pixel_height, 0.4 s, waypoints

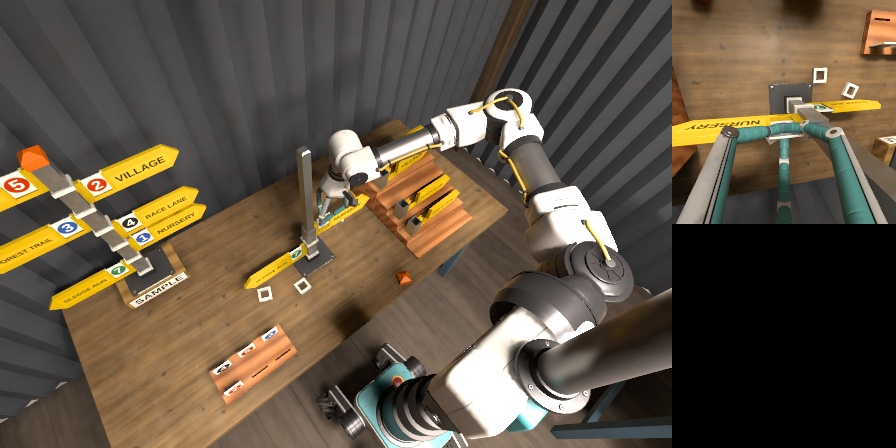R -7 909 595, -18 98 -7, -98 -18 -10, 0, tips 0 -5 199, 4 3 199, -8 5 199. Base. Camera 1104, 3 84 53, 100 -3 0

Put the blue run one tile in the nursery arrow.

R323220181500500500505t500512496i486492493m516489493 B500500500
